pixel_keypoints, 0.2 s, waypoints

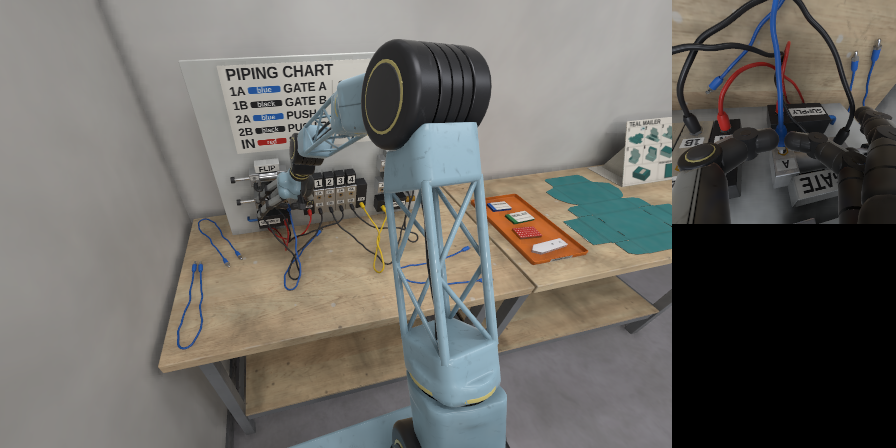R -166 -58 988, -32 51 80, -93 1 -37, 5, tips 0 -18 160, 30 95 176, 0 11 160, -30 94 177. Base. Head -16 40. Camera 750, 0 -77 -64

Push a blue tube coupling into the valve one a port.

R458444500454475498450476502t500520486i500499500m500474481r500500500 B500500500 E497501
